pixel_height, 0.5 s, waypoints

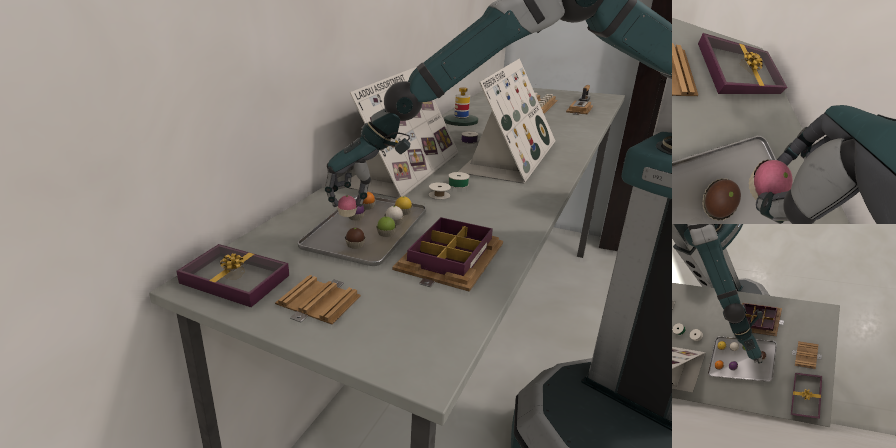R 10 445 1019, -1 100 4, -100 -1 -1, 20, tips 15 22 124, 15 71 125, 6 43 65. Base. Camera 548, -1 44 90, 100 3 0

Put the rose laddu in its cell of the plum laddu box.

R401212104500487499485t501510498i501491498m500501498 B500500500
